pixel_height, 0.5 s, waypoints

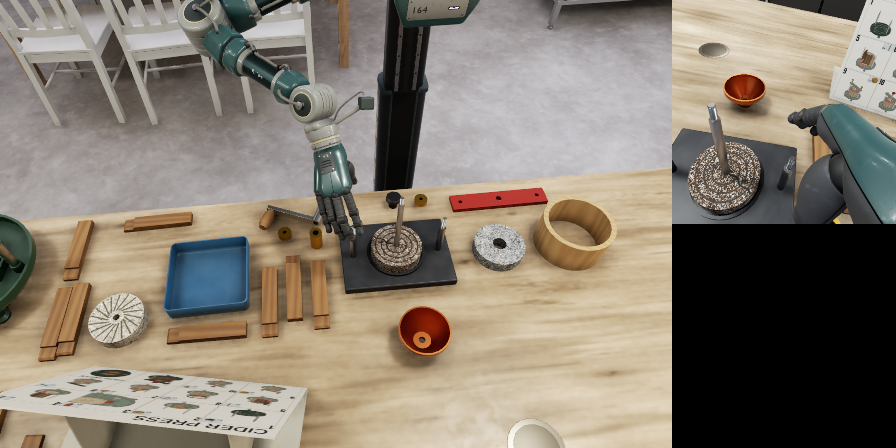R 28 747 620, 44 90 -7, -12 -2 -99, 96, tips -4 -24 114, 22 116 120, 4 122 122, -14 119 117, -33 115 95. Base. Camera 903, -2 79 61, 100 3 0

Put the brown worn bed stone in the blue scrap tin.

R412185233496501491500t500500500i501504497r500500500l500501499
